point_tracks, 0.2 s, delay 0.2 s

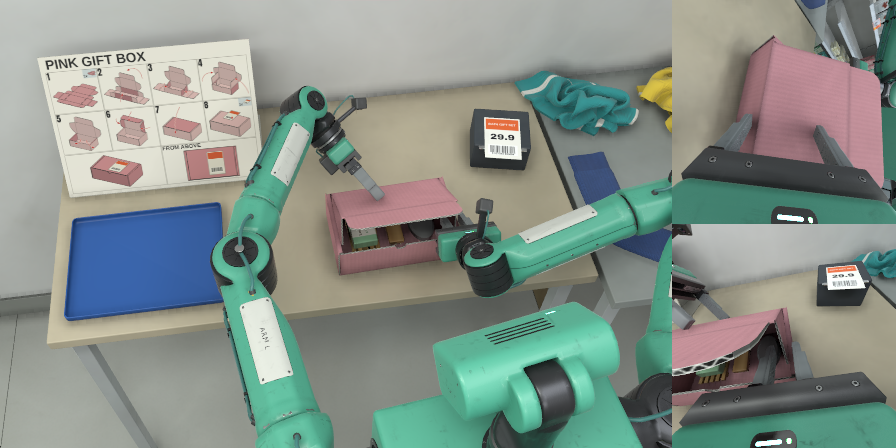R 227 -7 1466, -15 -41 90, 98 -14 10, 24. L 74 -71 1501, 65 71 26, 11 24 -96, 91. Base. Camera 1286, -1 -58 -81
0: (471.1, 246.6, 1.358)
1: (441.0, 220.8, 1.464)
2: (462.9, 217.6, 1.468)
10: (332.6, 142.3, 1.470)
11: (376.7, 192.8, 1.447)
12: (367.7, 181.8, 1.554)
base: (0.000, 0.000, 0.000)

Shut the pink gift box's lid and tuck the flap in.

0: (477.4, 256.3, 1.325)
1: (443.0, 230.2, 1.431)
2: (471.5, 225.9, 1.436)
10: (332.6, 142.7, 1.471)
11: (376.5, 193.4, 1.449)
12: (367.4, 182.1, 1.556)
